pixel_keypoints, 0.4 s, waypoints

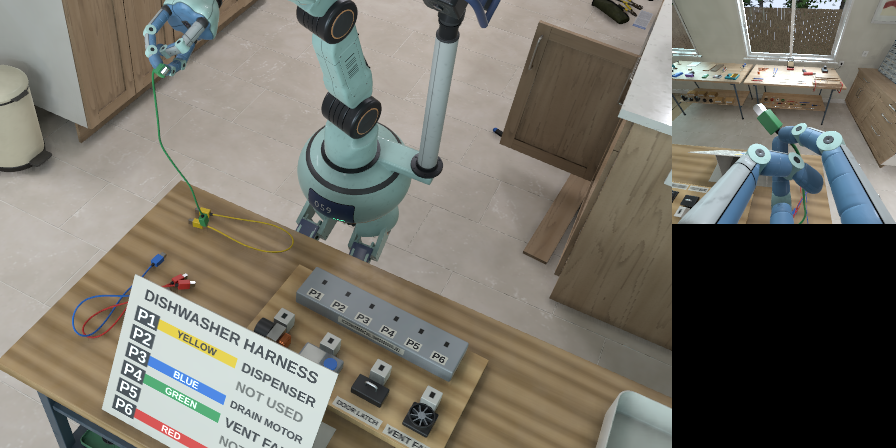R -281 -253 1171, -40 84 -37, -78 -9 62, 11, tips 0 28 102, 6 -2 141, -6 -2 141. Base. Camera 1333, 9 -68 -72

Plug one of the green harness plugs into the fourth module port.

R360182500333263497317264503t500500500i480498486m520498487 B500500500
